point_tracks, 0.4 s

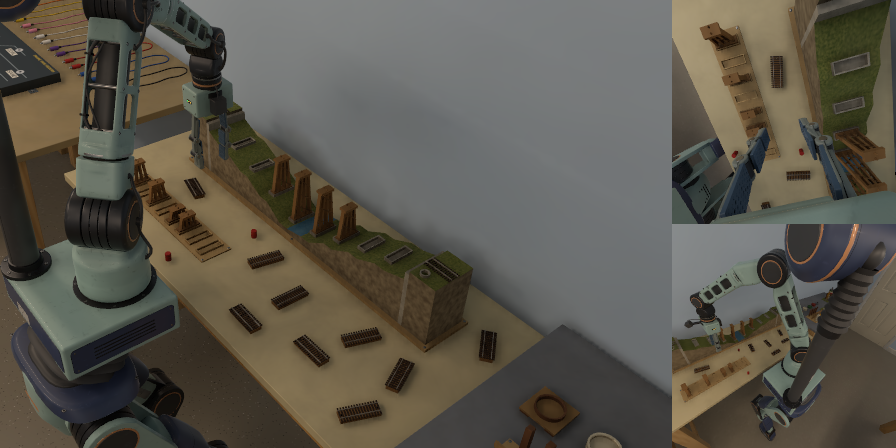R -290 -162 1741, -5 79 61, 76 -36 54, 54. Base. Camera 1112, 6 -79 -61
0: (207.8, 107.7, 1.668)
1: (196.7, 158.6, 1.721)
2: (223.8, 148.6, 1.761)
base: (0.000, 0.000, 0.000)

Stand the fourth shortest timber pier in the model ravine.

0: (170.1, 102.9, 1.711)
1: (160.2, 152.6, 1.763)
2: (187.5, 142.9, 1.804)
